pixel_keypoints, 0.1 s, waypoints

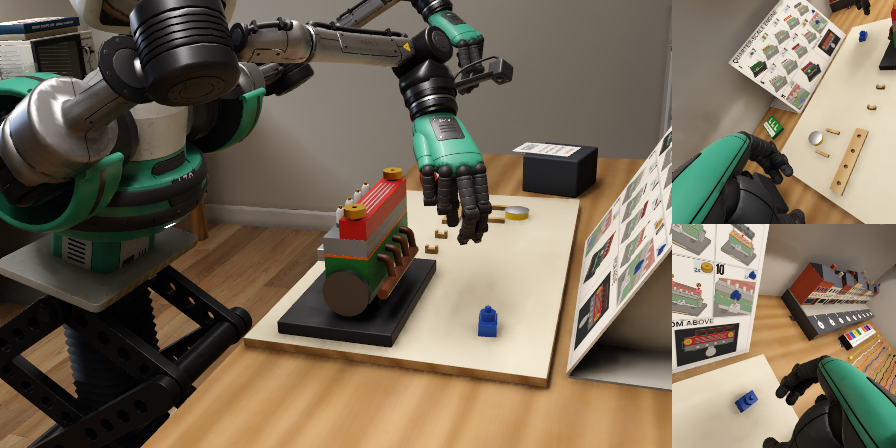R 154 1 914, 5 94 34, 20 32 -92, 43, tips 15 18 124, 24 75 125, 6 76 125, -10 41 65, -22 40 59. L 222 -260 1389, 6 94 34, -62 -23 75, 35, tips 16 -22 124, 23 -72 125, 6 -72 125, -9 -40 66, -21 -39 60. Base. Camera 1256, -6 -94 -34

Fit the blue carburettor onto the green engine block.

R649436477648565476648593479t500500500i500501500m501500500r500499501l501499501 L616195500607291499627295502t500500500i500500500m500500500r500500499l500500500 B500499500
